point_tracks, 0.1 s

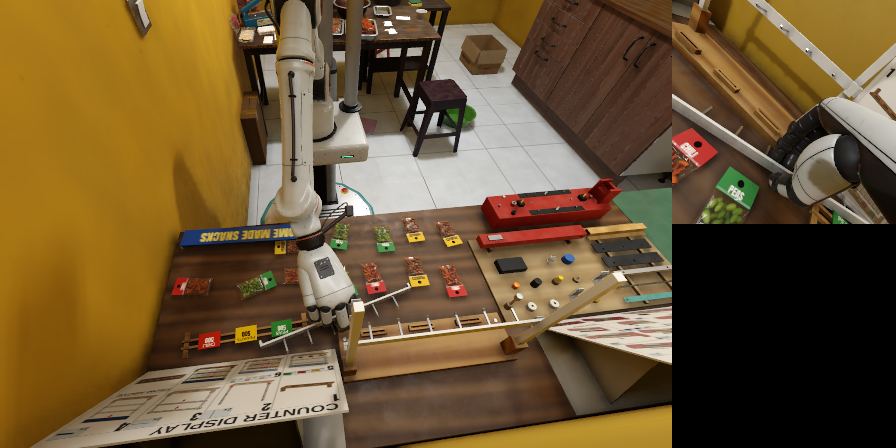R 10 218 737, 7 74 66, 40 59 -70, 13, tips 21 49 177, 34 84 178, 9 84 178, -14 57 93, -30 55 85. Base. Camera 743, 1 -61 -79
0: (335.5, 281.7, 0.657)
1: (336.3, 306.4, 0.749)
2: (341.8, 317.4, 0.725)
3: (0.021, 0.049, 0.177)
4: (0.034, 0.084, 0.178)
5: (0.009, 0.084, 0.178)
6: (-0.014, 0.057, 0.093)
7: (-0.030, 0.055, 0.085)
base: (0.000, 0.000, 0.000)

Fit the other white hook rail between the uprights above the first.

0: (335.6, 282.0, 0.657)
1: (336.9, 307.8, 0.746)
2: (341.3, 316.5, 0.727)
3: (0.021, 0.053, 0.177)
4: (0.034, 0.080, 0.178)
5: (0.009, 0.079, 0.178)
